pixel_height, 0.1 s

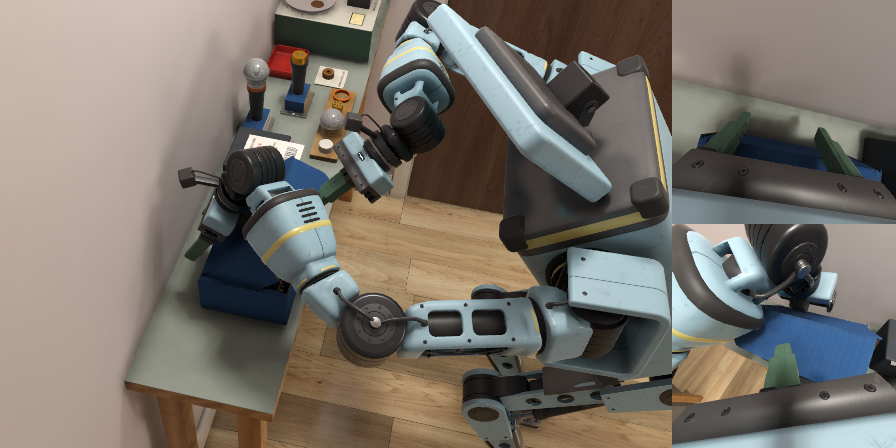R 35 901 827, -75 58 -32, -40 0 92, 0. L -164 1004 833, -47 88 9, 19 0 98, 90. Base. Camera 1093, 6 76 65, 100 -7 0

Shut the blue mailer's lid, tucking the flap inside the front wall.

R309212162500500500500 L200232088500500501500 B500500500
